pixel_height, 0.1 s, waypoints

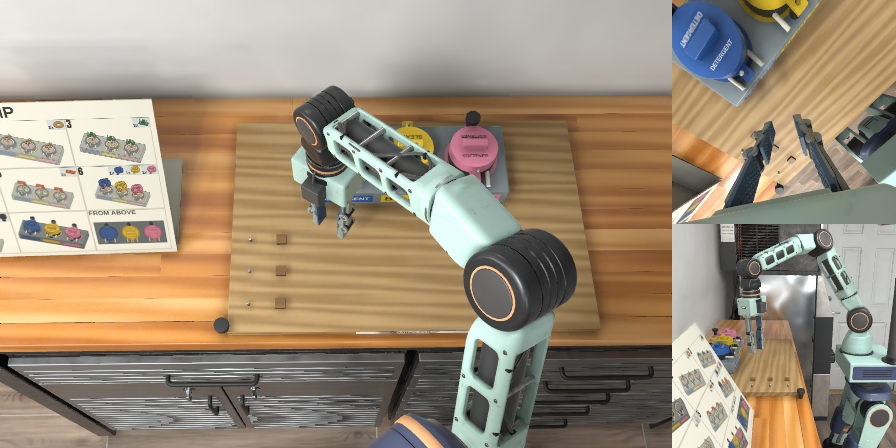R 1 1121 521, 3 100 -7, 83 -6 -55, 35. Base. Camera 1239, 1 91 42, 100 -1 0

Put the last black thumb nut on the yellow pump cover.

R306237110498479502500 B500500500
